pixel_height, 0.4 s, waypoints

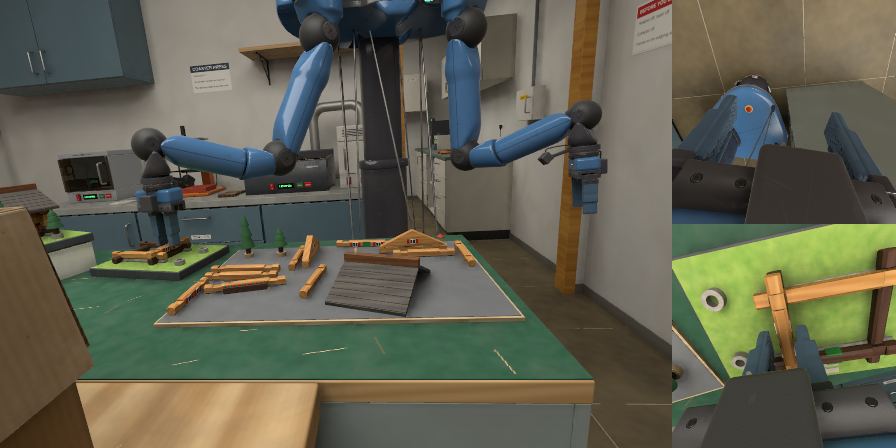R -419 207 822, 0 100 0, -96 0 28, 26. L 622 214 901, 6 100 -6, -36 -4 -93, 94. Base. Camera 271, -2 23 97, 100 7 0

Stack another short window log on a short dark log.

R169234090500500500503 L583205056 B501499500
